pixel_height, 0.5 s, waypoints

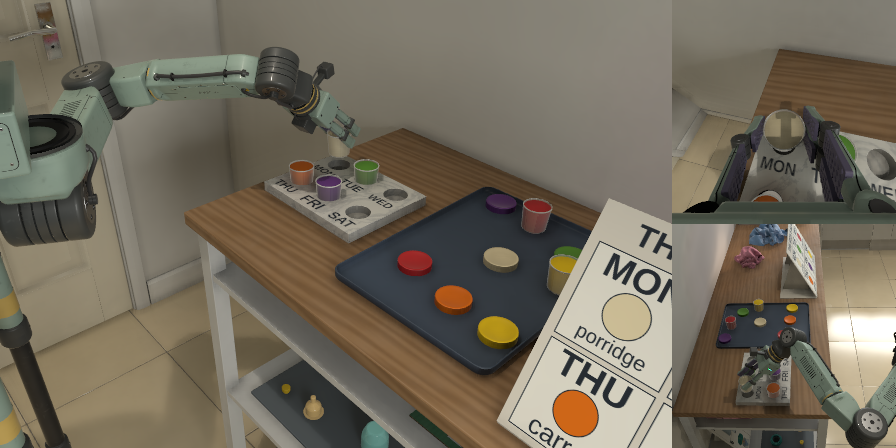R 8 530 1174, 43 69 59, 81 0 -59, 48. Base. Camera 629, 0 54 84, 100 0 0

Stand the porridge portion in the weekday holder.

R337149057500500500495 B500500500
